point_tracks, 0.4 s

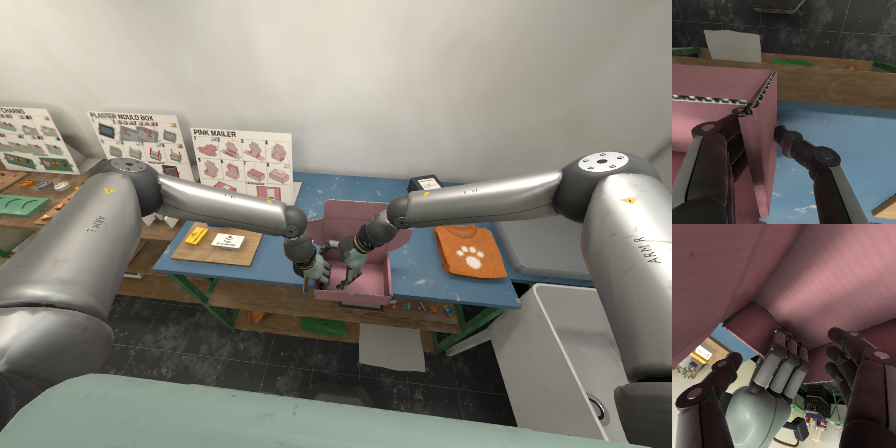R -7 134 711, -50 53 68, 58 79 -19, 98, tips 0 -59 145, 23 57 147, 0 57 147, -23 57 147. L -73 177 757, 7 52 85, -99 -6 12, 3, tips 0 -4 142, 23 -26 145, 0 -25 145, -23 -25 145. Base. Head 6 49. Camera 1537, 0 -65 -76
0: (354.4, 248.2, 0.630)
1: (322.1, 250.5, 0.722)
2: (343.9, 281.5, 0.701)
3: (0.000, -0.059, 0.145)
4: (0.023, 0.057, 0.147)
5: (0.000, 0.057, 0.147)
6: (-0.023, 0.057, 0.147)
10: (306.6, 262.9, 0.654)
11: (309.7, 275.8, 0.758)
12: (316.5, 276.4, 0.755)
13: (0.000, -0.004, 0.142)
14: (0.023, -0.026, 0.145)
15: (0.000, -0.025, 0.145)
16: (-0.023, -0.025, 0.145)
base: (0.000, 0.000, 0.000)
head: (0.104, 0.854)

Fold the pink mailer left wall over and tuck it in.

0: (353.8, 248.8, 0.631)
1: (321.6, 250.7, 0.724)
2: (343.4, 281.9, 0.702)
10: (306.7, 262.9, 0.654)
11: (310.2, 275.9, 0.758)
12: (316.1, 276.4, 0.755)
13: (0.000, -0.026, 0.127)
14: (0.023, -0.013, 0.141)
15: (0.000, -0.011, 0.141)
16: (-0.023, -0.009, 0.140)
head: (0.107, 0.854)
